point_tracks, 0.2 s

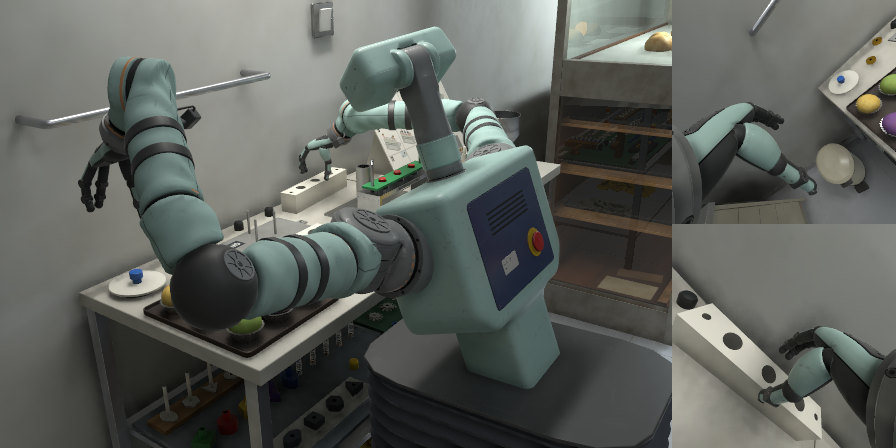R -54 -134 1774, -10 89 44, -84 -31 44, 57, tips 13 4 105, 20 74 106, 5 74 105. L -308 -23 963, 4 93 36, 85 16 -50, 81, tips 13 10 103, 18 -89 104, 3 -90 105. Base. Camera 592, -4 -93 -37
0: (318.3, 127.8, 1.722)
1: (326.7, 175.7, 1.757)
2: (302.2, 167.6, 1.791)
3: (0.013, 0.004, 0.105)
4: (0.020, 0.074, 0.106)
5: (0.005, 0.074, 0.105)
10: (104.5, 123.7, 0.919)
11: (142.9, 212.5, 0.937)
12: (94.2, 201.8, 0.988)
13: (0.013, 0.010, 0.103)
14: (0.018, -0.089, 0.104)
15: (0.003, -0.090, 0.105)
base: (0.000, 0.000, 0.000)

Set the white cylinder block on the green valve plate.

0: (318.4, 132.8, 1.726)
1: (326.8, 180.5, 1.762)
2: (302.3, 172.4, 1.796)
10: (104.4, 123.8, 0.919)
11: (142.9, 212.6, 0.937)
12: (94.1, 201.9, 0.988)
